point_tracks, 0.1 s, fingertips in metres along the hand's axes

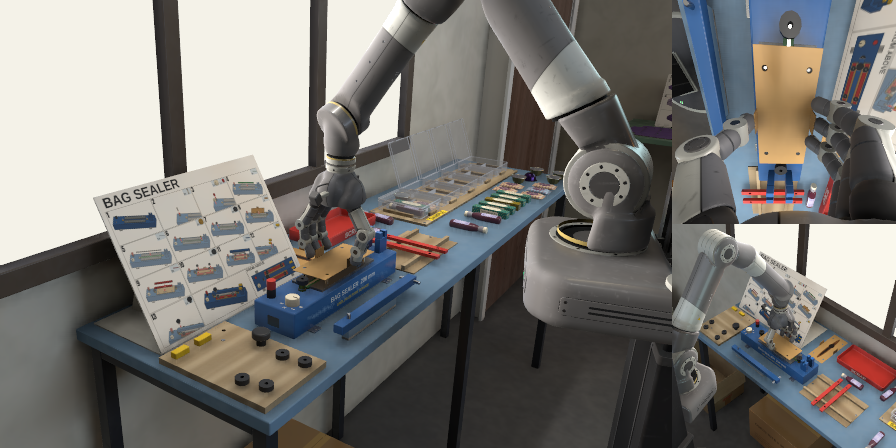R 0 54 1330, -5 94 35, -83 -24 51, 78, tips 0 -51 176, 30 44 178, 0 51 179, -30 43 178. Base. Camera 595, 3 -94 -34
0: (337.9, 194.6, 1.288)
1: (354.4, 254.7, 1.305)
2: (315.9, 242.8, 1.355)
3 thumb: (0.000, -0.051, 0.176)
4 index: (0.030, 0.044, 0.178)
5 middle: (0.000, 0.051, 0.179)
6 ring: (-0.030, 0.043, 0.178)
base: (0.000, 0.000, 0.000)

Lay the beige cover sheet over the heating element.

0: (338.1, 198.4, 1.291)
1: (351.0, 257.5, 1.312)
2: (318.8, 247.0, 1.354)
3 thumb: (0.000, -0.047, 0.176)
5 middle: (0.000, 0.043, 0.178)
6 ring: (-0.030, 0.044, 0.178)
